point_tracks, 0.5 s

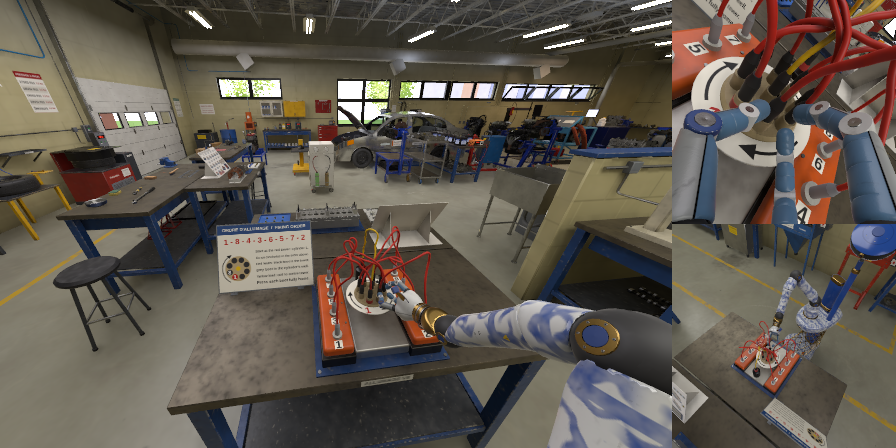R 176 237 775, -42 -10 90, 88 -28 38, 22, tips 0 -23 147, 14 10 145, -14 10 144. Base. Camera 752, 0 -89 -46
0: (411.0, 306.8, 0.667)
1: (380.8, 294.1, 0.767)
2: (390.6, 289.2, 0.783)
3: (0.000, -0.023, 0.147)
4: (0.014, 0.010, 0.145)
5: (-0.014, 0.010, 0.144)
base: (0.000, 0.000, 0.000)

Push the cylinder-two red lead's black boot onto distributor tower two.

0: (433.8, 321.4, 0.582)
1: (395.6, 305.3, 0.680)
2: (407.5, 298.8, 0.699)
4: (0.019, 0.011, 0.147)
5: (-0.019, 0.011, 0.147)
